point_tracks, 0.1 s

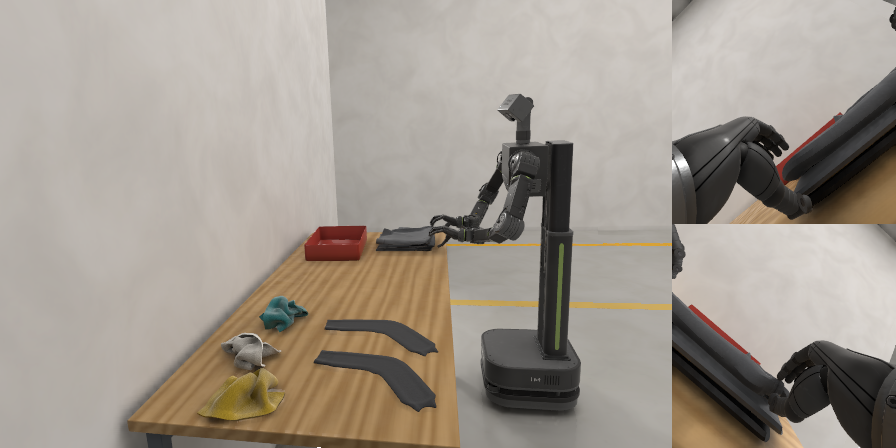R 519 19 2570, -79 57 21, -61 -79 -12, 22, tips 14 25 102, 17 57 104, 3 62 104, -10 68 102, -23 70 92. L 473 71 2354, -77 54 35, 58 81 3, 57, tips 13 2 103, 18 -68 105, 3 -68 105, -10 -68 102, -23 -70 92. Base. Camera 676, -6 -97 -22
0: (453.1, 213.4, 2.544)
1: (436.1, 229.8, 2.572)
2: (431.5, 223.5, 2.567)
3: (0.014, 0.025, 0.102)
4: (0.017, 0.057, 0.104)
5: (0.003, 0.062, 0.104)
6: (-0.010, 0.068, 0.102)
7: (-0.023, 0.070, 0.092)
10: (454.6, 224.4, 2.312)
11: (438.0, 244.3, 2.356)
12: (428.7, 231.2, 2.353)
13: (0.013, 0.002, 0.103)
14: (0.018, -0.068, 0.105)
15: (0.003, -0.068, 0.105)
16: (-0.010, -0.068, 0.102)
17: (-0.023, -0.070, 0.092)
base: (0.000, 0.000, 0.000)

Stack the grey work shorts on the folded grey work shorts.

0: (456.0, 213.0, 2.541)
1: (440.1, 230.9, 2.570)
2: (433.1, 221.4, 2.563)
3: (0.012, 0.011, 0.104)
4: (0.018, 0.068, 0.105)
5: (0.003, 0.068, 0.105)
10: (457.8, 223.9, 2.309)
11: (440.3, 242.8, 2.352)
12: (432.4, 231.6, 2.350)
13: (0.013, -0.011, 0.104)
